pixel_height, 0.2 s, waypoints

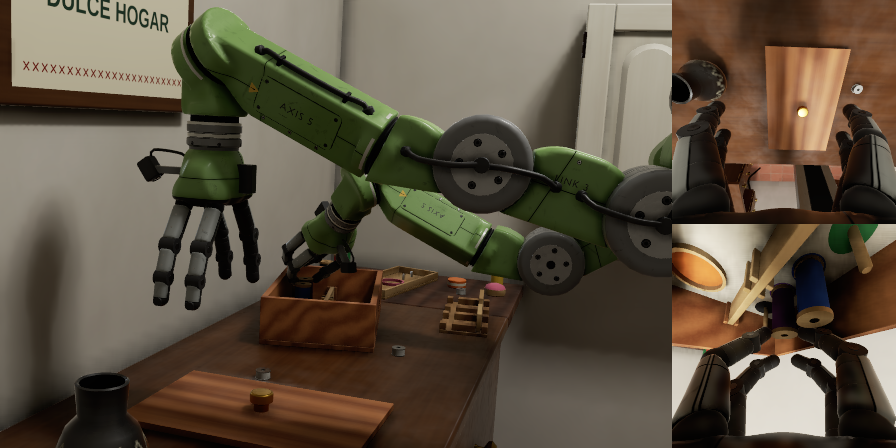R -45 276 1371, -40 70 59, -83 0 -56, 28, tips 18 -21 147, 18 23 147, -18 16 145, -18 -13 145. L -131 189 844, 0 100 0, 31 0 95, 126, tips 18 74 147, 18 -74 147, -18 -74 147, -18 74 147. Base. Camera 359, 1 14 99, 100 -5 0

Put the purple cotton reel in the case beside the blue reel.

R303268084500500500505t500498500i500502500m500505500r500494500 L210281170500500500500 B500500500
